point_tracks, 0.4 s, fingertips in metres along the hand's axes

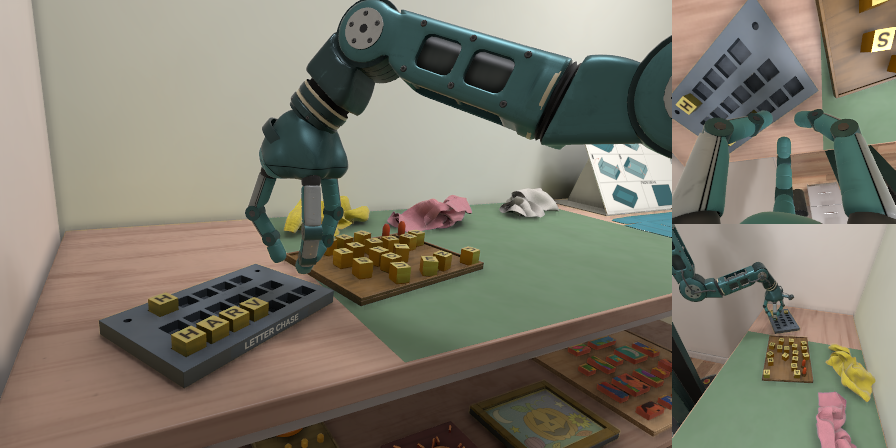R -43 34 494, -6 96 27, 97 12 -21, 31, tips 0 -25 152, 20 12 153, -21 12 152. Camera 248, 6 -96 -26
0: (303.0, 148.7, 0.462)
1: (277.9, 249.2, 0.499)
2: (319.6, 255.2, 0.488)
3 thumb: (0.000, -0.025, 0.152)
4 index: (0.020, 0.012, 0.153)
5 middle: (-0.021, 0.012, 0.152)

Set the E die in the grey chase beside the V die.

0: (374.7, 143.7, 0.525)
1: (349.9, 231.9, 0.570)
2: (385.3, 239.8, 0.544)
